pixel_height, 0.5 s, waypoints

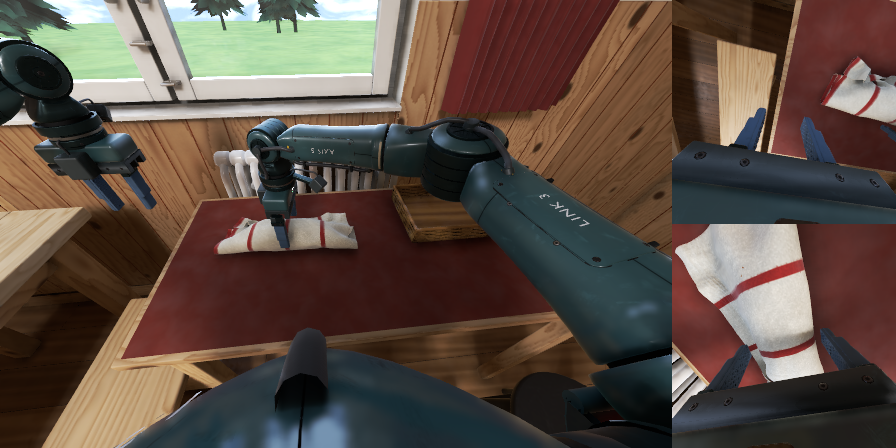R -113 377 383, 1 100 0, -2 0 -100, 98. L -385 264 333, -1 100 0, 100 1 8, 50. Base. Head -6 44. Camera 427, 0 69 72, 100 0 0

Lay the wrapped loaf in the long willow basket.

R288229038500500500494 L131201163500500500500 B500500500
